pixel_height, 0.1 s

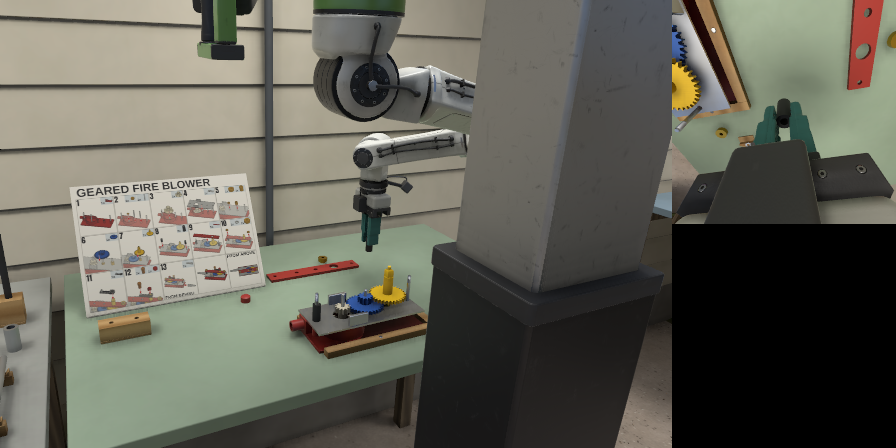R 103 467 1223, 0 100 0, -45 0 89, 17. Base. Camera 609, 1 33 94, 100 -4 0

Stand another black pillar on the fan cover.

R369237142500500500491 B469526500
